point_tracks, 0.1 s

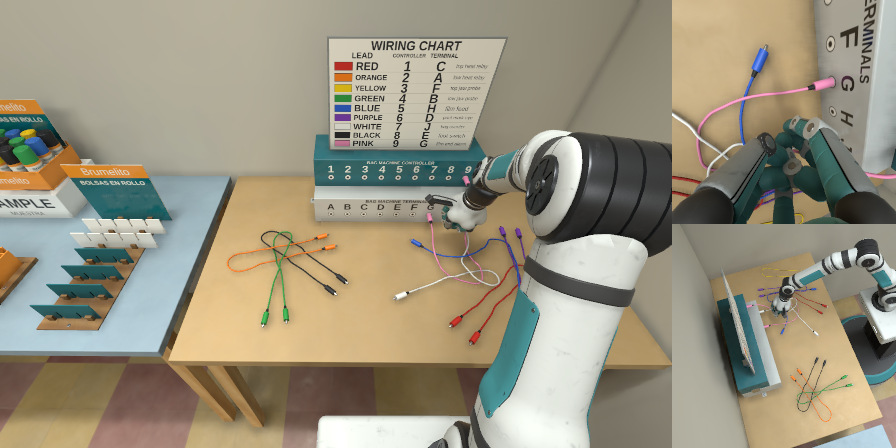R 333 12 893, -3 46 89, 91 -35 21, 13, tips 0 23 108, 12 -4 147, 7 11 147, 4 -6 127, 23 9 82. Base. Head 0 45. Camera 1557, 0 -71 -71
0: (468.2, 205.9, 0.786)
1: (446.2, 229.1, 0.889)
2: (455.9, 225.1, 0.896)
3: (0.000, 0.023, 0.108)
4: (0.012, -0.004, 0.147)
5: (0.007, 0.011, 0.147)
6: (0.004, -0.006, 0.127)
7: (0.023, 0.009, 0.082)
base: (0.000, 0.000, 0.000)
head: (0.001, 0.785)

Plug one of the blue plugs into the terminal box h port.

0: (465.4, 210.3, 0.787)
1: (440.3, 234.4, 0.886)
2: (449.8, 227.0, 0.901)
3: (0.000, 0.028, 0.100)
4: (0.011, -0.004, 0.147)
5: (0.008, 0.010, 0.147)
6: (0.009, -0.013, 0.115)
7: (0.020, 0.007, 0.093)
